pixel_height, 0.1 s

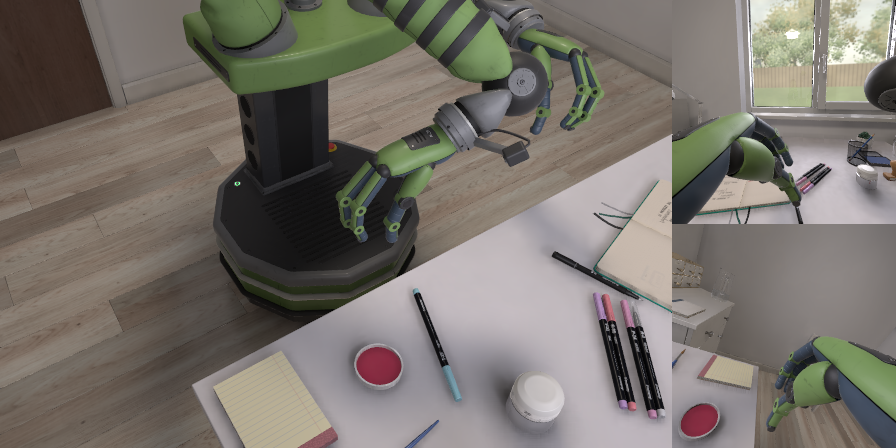R 55 547 534, -32 93 -20, -90 -36 -25, 35, tips 15 16 147, 23 65 144, 6 66 143. L 329 510 727, -2 71 -70, -76 45 48, 32, tips 15 -17 147, 23 -63 143, 6 -65 143. Camera 713, 0 71 71, 100 0 0

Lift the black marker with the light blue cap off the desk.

R401240153507510509501t500499500i500501500m500501500 L557131202503509483504t500502500i501496501m500499500
